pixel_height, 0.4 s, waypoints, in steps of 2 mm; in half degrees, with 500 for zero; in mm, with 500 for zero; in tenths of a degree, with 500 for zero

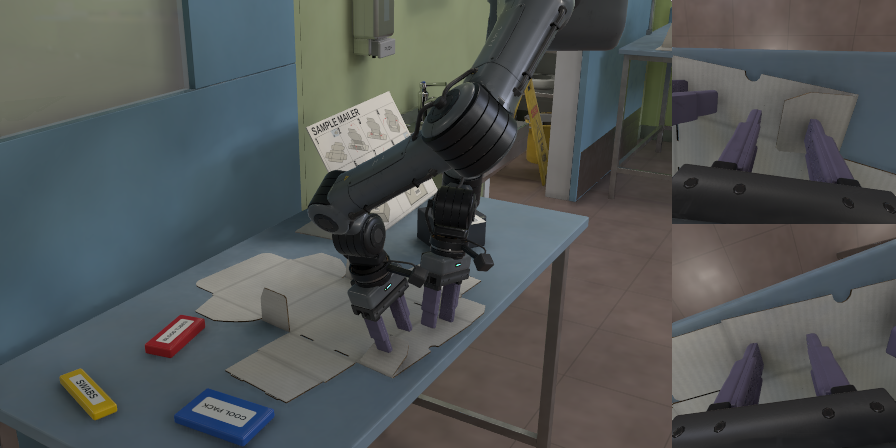R 174 704 1297, -13 98 -14, -66 -19 -73, 48. L 85 683 1201, 28 95 13, -64 28 -71, 48. Base. Camera 1574, -1 37 93, 100 2 0

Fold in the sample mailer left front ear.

R437318432499500501500 L393340438500500500501 B500500500
